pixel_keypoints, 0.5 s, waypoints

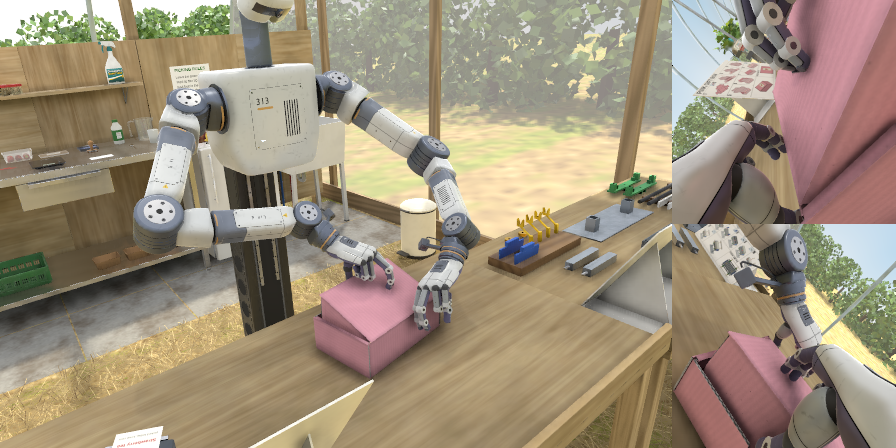R 83 145 1133, 31 92 26, 89 -18 -41, 78, tips 16 1 124, 23 94 125, 6 93 125, -10 41 60, -21 41 55. L 225 218 1073, 8 100 -2, 76 -4 65, 68, tips 15 -5 124, 24 -88 126, 6 -88 125, -10 -40 66, -21 -39 60. Base. Camera 669, -7 -93 -36

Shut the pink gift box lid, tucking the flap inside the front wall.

R528525487512584508548592519t499502500i500497500m501499500r500499504l500499503 L593563500610637502584647498t500500500i500500500m500500500r500500500l500500500 B500500500
